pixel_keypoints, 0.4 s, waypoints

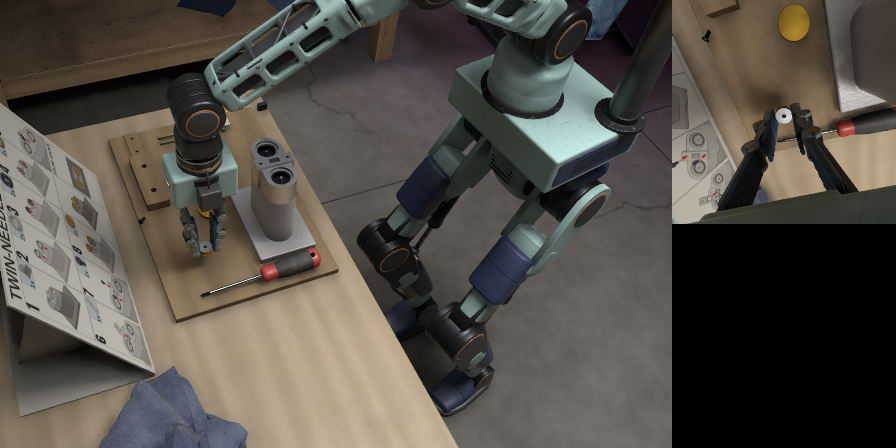R -207 26 1224, -9 64 76, 91 -26 32, 21. Camera 1851, 9 -63 -77

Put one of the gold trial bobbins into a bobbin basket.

R403351447392442452415434451
